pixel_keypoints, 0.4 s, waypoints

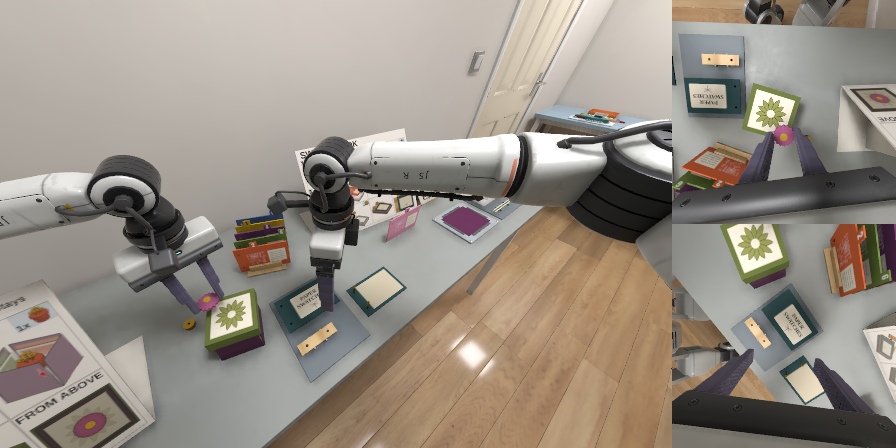R -7 116 472, 0 76 65, 15 -65 75, 110. L -259 148 446, -1 75 66, -70 47 -54, 37. Base. Camera 1313, 0 -76 -65

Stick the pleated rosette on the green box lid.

R495520500 L363555460374628469400602464 B500500500
